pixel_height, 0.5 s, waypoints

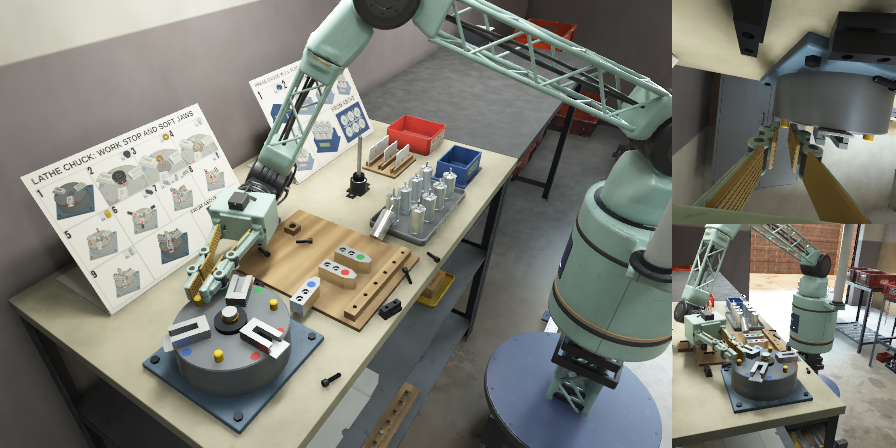R -236 594 635, -25 9 -96, 97 -1 -25, 17. Base. Camera 701, 0 58 81, 100 -1 0

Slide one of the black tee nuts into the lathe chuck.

R201274124502500500507 B500501500
